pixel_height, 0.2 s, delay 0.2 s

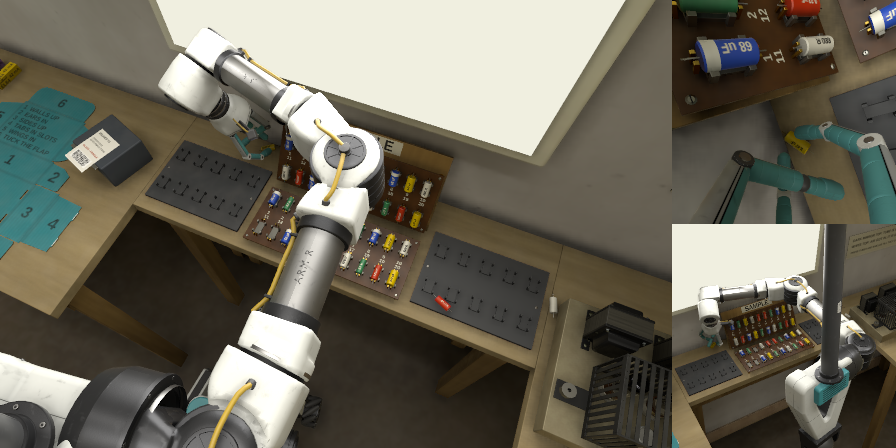R -174 837 660, 34 90 28, -90 39 -17, 49, tips 0 53 154, 17 10 199, -17 10 200. Base. Camera 873, -2 88 47, 100 2 0

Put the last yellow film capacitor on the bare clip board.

R269144013500499500500t500500500i500500500m501499500 B500500500
